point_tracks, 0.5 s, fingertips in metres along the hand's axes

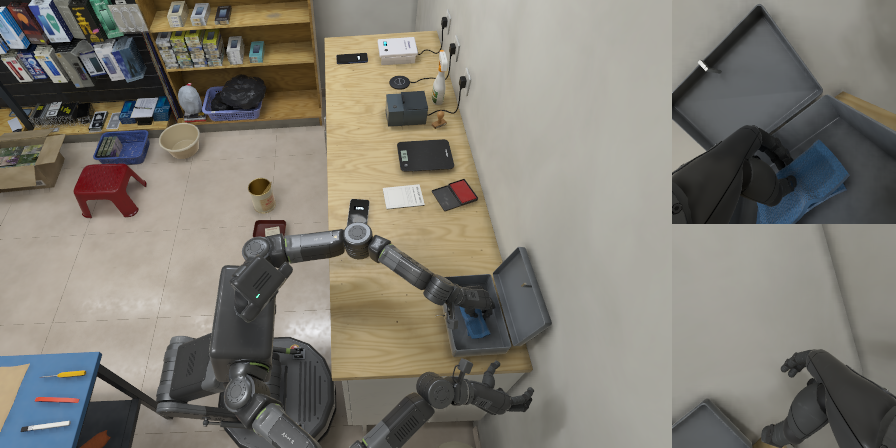R 444 392 1123, 71 -26 66, 66 59 -47, 80, tips 15 0 124, 24 94 125, 6 95 125, -10 40 66, -21 39 60. L 461 287 1421, 31 54 78, -95 22 23, 12, tips 16 -33 124, 23 -59 125, 6 -61 126, -10 -41 62, -21 -39 57. Base. Camera 2275, -5 -58 -81
0: (488.0, 403.2, 1.044)
1: (494.5, 363.6, 1.146)
2: (527.8, 393.4, 1.099)
3 thumb: (0.015, 0.000, 0.124)
4 index: (0.024, 0.094, 0.125)
5 middle: (0.006, 0.095, 0.125)
6 ring: (-0.010, 0.040, 0.066)
7 little: (-0.021, 0.039, 0.060)
10: (476.8, 297.4, 1.327)
11: (474.0, 313.7, 1.425)
12: (484.2, 312.0, 1.417)
13 thumb: (0.016, -0.033, 0.124)
14 index: (0.023, -0.059, 0.125)
15 middle: (0.006, -0.061, 0.126)
16 ring: (-0.010, -0.041, 0.062)
17 little: (-0.021, -0.039, 0.057)
base: (0.000, 0.000, 0.000)

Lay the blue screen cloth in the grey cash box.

0: (488.1, 403.2, 1.044)
1: (494.7, 363.7, 1.146)
2: (527.8, 393.4, 1.099)
10: (476.9, 297.4, 1.327)
11: (472.8, 313.9, 1.425)
12: (485.6, 311.7, 1.416)
13 thumb: (0.015, -0.033, 0.124)
14 index: (0.023, -0.065, 0.125)
15 middle: (0.006, -0.065, 0.125)
16 ring: (-0.010, -0.041, 0.066)
17 little: (-0.021, -0.039, 0.059)
